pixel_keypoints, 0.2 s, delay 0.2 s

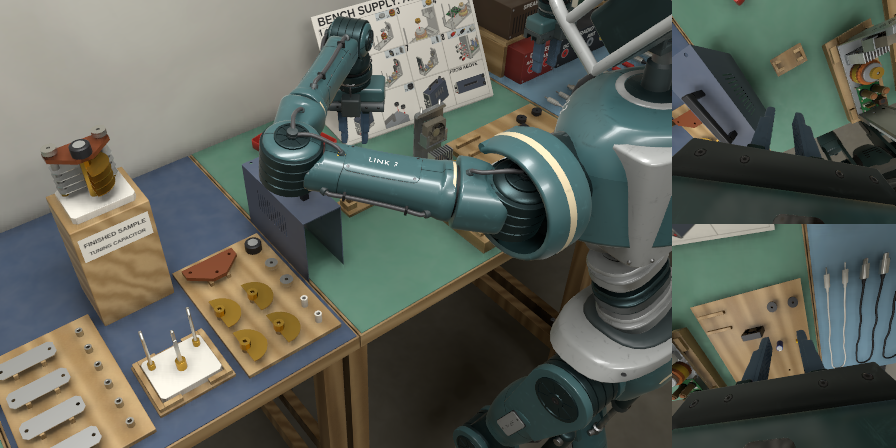R 463 -356 1629, 4 74 67, 83 -40 40, 35. L 35 -163 1352, 5 68 73, 99 4 -11, 26. Base. Camera 1001, -4 -74 -67

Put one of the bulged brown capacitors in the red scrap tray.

R714184500 L535293508552372506528366513
